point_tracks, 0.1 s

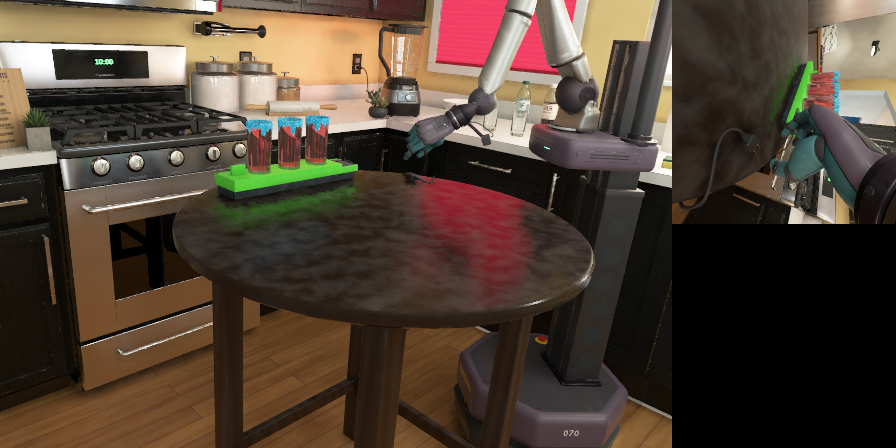R 224 -198 1601, -48 51 71, -75 18 -64, 26, tips 15 18 124, 15 75 125, 6 43 75, -10 40 66, -21 39 59. Base. Camera 1308, 6 -94 -33
0: (438.6, 127.7, 1.515)
1: (418.1, 153.3, 1.615)
2: (407.6, 154.9, 1.586)
3: (0.015, 0.018, 0.124)
4: (0.015, 0.075, 0.125)
5: (0.006, 0.043, 0.075)
6: (-0.010, 0.040, 0.066)
7: (-0.021, 0.039, 0.059)
base: (0.000, 0.000, 0.000)

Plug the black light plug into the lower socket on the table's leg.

0: (439.2, 129.4, 1.520)
1: (418.8, 154.3, 1.621)
2: (408.1, 155.9, 1.592)
4: (0.015, 0.076, 0.125)
5: (0.006, 0.044, 0.074)
6: (-0.010, 0.040, 0.065)
